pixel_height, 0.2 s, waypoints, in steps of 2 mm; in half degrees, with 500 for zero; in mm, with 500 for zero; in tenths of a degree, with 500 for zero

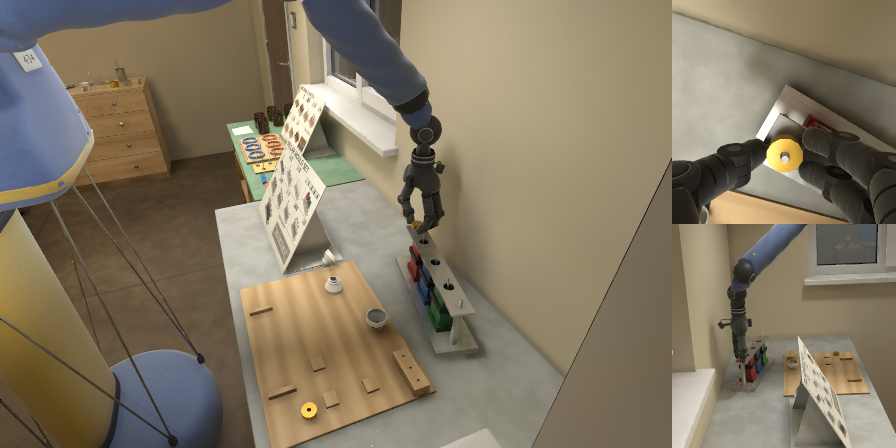R 208 575 886, 0 100 -1, 56 -1 -83, 28, tips 0 -26 177, 15 25 178, -15 24 178. Base. Camera 1471, -2 54 84, 100 4 0

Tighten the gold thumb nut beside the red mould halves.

R417221448500489500495t500499500i500496500m500495500 B500500500
